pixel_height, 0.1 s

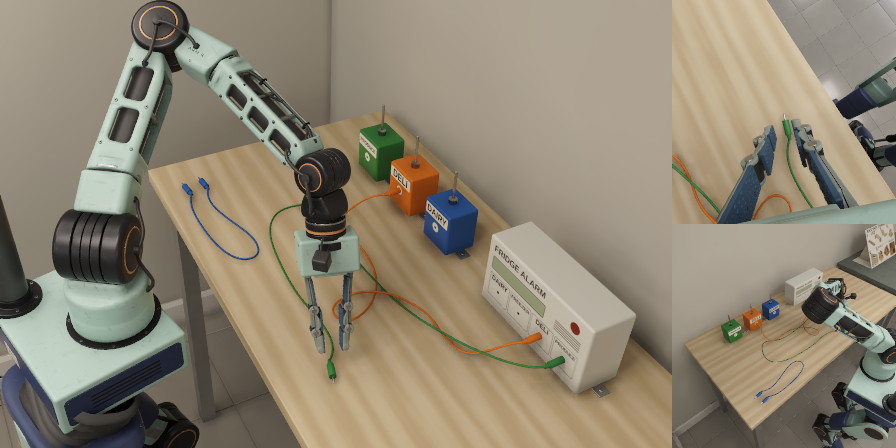R 8 974 925, 6 94 -34, -98 0 -19, 27. Base. Camera 1052, 1 62 78, 100 -2 0

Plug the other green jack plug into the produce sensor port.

R331338075500502500500 B500500500
